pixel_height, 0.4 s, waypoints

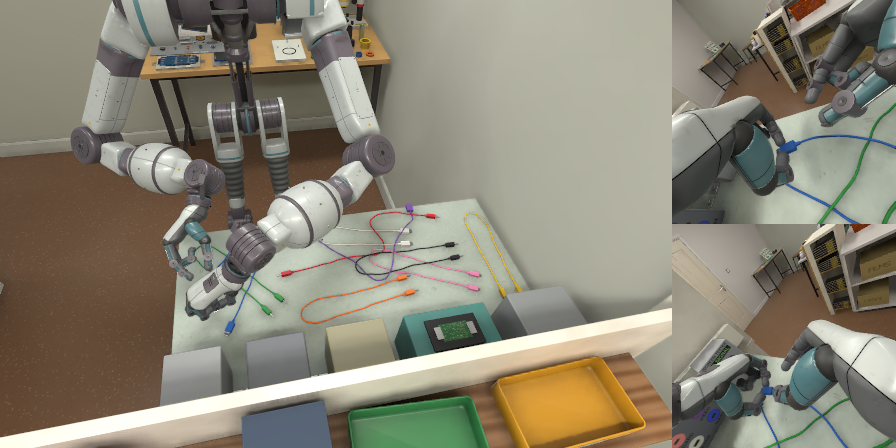R -320 845 557, 48 47 -74, -87 18 -46, 16, tips 21 32 153, 23 83 155, 8 54 93. L -269 906 473, -1 100 2, 86 0 50, 3, tips 24 -41 133, 27 -73 135, 9 -55 78. Base. Camera 943, 3 76 65, 100 -4 0

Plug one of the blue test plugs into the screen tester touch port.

R205285064500500500501t500500500i499500500m500500500 L217305039500484500497t501495499i501505498m500500500 B500500500
